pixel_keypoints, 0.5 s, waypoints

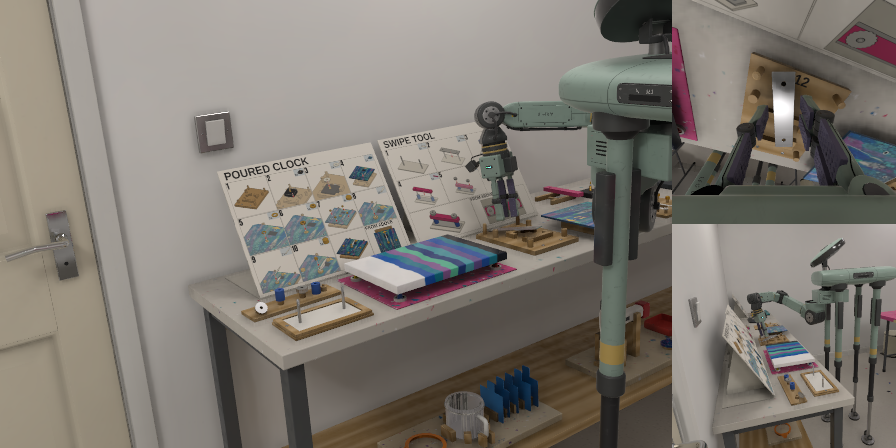R 427 -31 1756, 18 98 11, 64 -20 74, 40. Base. Camera 539, -9 -96 -26

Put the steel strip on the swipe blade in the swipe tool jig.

R661430501663503502674495502 B500500500
